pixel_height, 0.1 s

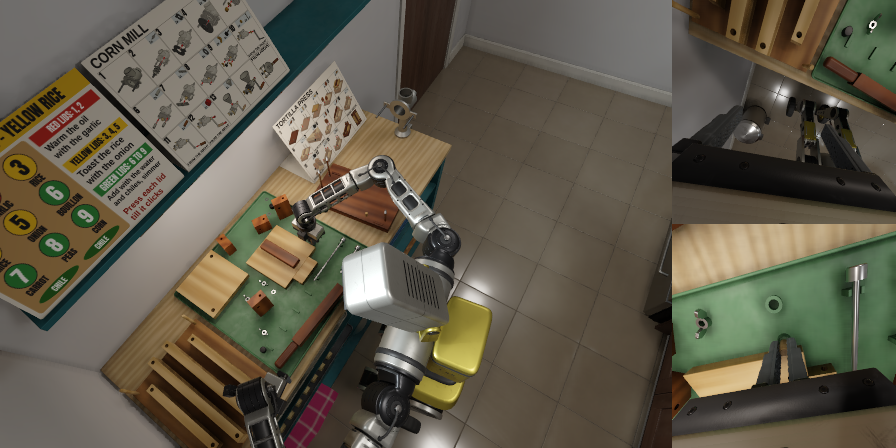R -208 1241 641, 0 100 1, 83 1 -56, 10. L -258 1063 75, 0 100 0, 41 0 91, 110. Base. Camera 1279, -8 87 49, 100 9 0

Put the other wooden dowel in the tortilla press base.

R311237053500500500490 B500500500
